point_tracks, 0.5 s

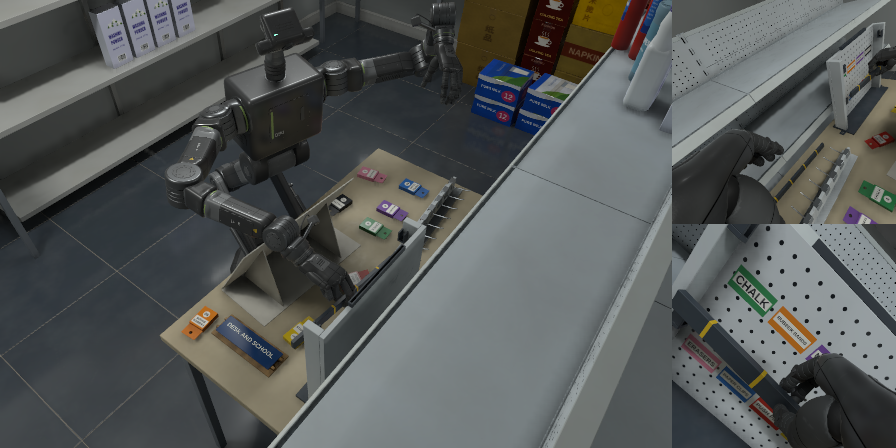R 10 186 1327, 25 83 50, 81 10 -58, 3, tips 19 50 120, 23 70 126, 4 66 124, -9 33 67, -19 34 61. L 293 -395 1586, -26 81 53, -41 -59 69, 96, tips 15 12 123, 21 -106 124, 4 -106 125, -13 -107 122, -28 -104 102. Base. Camera 1279, 0 -70 -71
0: (326.4, 259.3, 1.267)
1: (335.4, 296.6, 1.333)
2: (342.8, 298.3, 1.320)
3: (0.019, 0.050, 0.120)
4: (0.023, 0.070, 0.126)
5: (0.004, 0.066, 0.124)
6: (-0.009, 0.033, 0.067)
7: (-0.019, 0.034, 0.061)
10: (448.2, 51.6, 1.522)
11: (423.0, 82.9, 1.626)
12: (443.9, 99.2, 1.545)
13: (0.015, 0.012, 0.123)
14: (0.021, -0.106, 0.124)
15: (0.004, -0.106, 0.125)
16: (-0.013, -0.107, 0.122)
17: (-0.028, -0.104, 0.102)
base: (0.000, 0.000, 0.000)

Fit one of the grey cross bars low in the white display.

0: (338.8, 265.4, 1.252)
1: (347.3, 301.7, 1.322)
2: (354.2, 303.2, 1.311)
3: (0.018, 0.067, 0.110)
4: (0.022, 0.057, 0.122)
5: (0.004, 0.055, 0.119)
6: (-0.009, 0.032, 0.068)
7: (-0.019, 0.034, 0.060)
10: (448.7, 51.7, 1.522)
11: (423.3, 83.0, 1.626)
12: (444.3, 99.3, 1.546)
